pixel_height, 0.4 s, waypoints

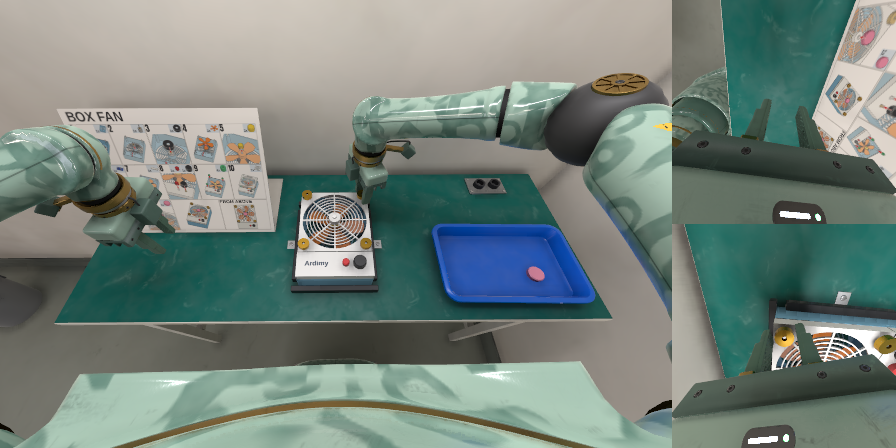R 68 477 388, 0 100 0, 32 0 -95, 32. L -348 422 228, 0 100 0, 4 0 100, 36. Base. Camera 563, 0 85 53, 100 0 0

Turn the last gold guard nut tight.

R361192087500440500500 L161238141500500500500 B500500500
